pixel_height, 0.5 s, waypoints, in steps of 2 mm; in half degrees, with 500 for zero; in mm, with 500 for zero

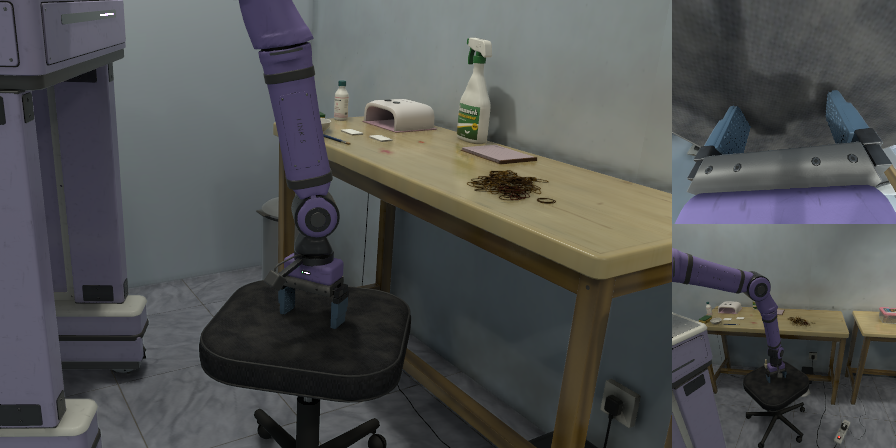R -23 540 1088, 0 100 0, -88 0 47, 93. Camera 952, 1 32 95, 100 -4 0

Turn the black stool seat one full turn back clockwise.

R309317199500565499501
